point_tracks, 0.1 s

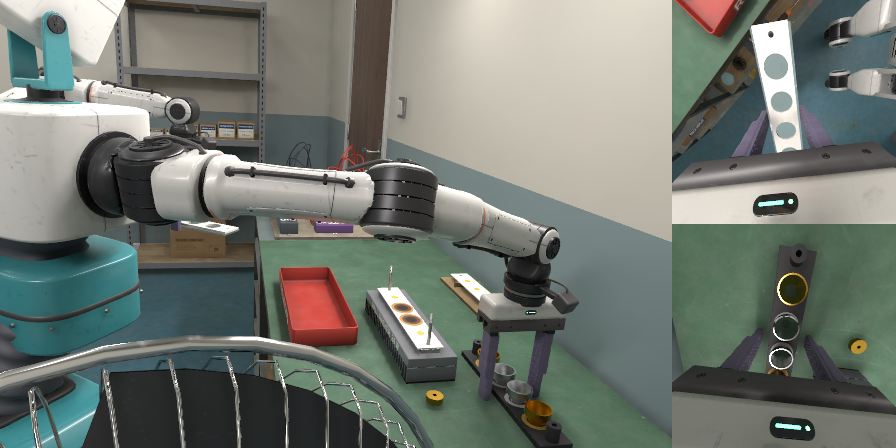R 291 277 840, -5 96 26, -98 0 -18, 77. L -354 -4 1183, -5 96 26, -45 21 -87, 55. Base. Camera 483, 5 -96 -26
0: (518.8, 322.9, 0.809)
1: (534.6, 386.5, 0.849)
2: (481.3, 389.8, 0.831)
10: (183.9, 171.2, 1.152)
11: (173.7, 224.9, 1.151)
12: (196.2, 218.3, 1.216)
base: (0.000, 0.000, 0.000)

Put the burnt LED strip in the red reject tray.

0: (519.3, 319.5, 0.807)
1: (535.2, 383.4, 0.847)
2: (481.8, 386.6, 0.829)
10: (183.8, 170.9, 1.152)
11: (174.6, 224.3, 1.153)
12: (195.3, 218.3, 1.213)
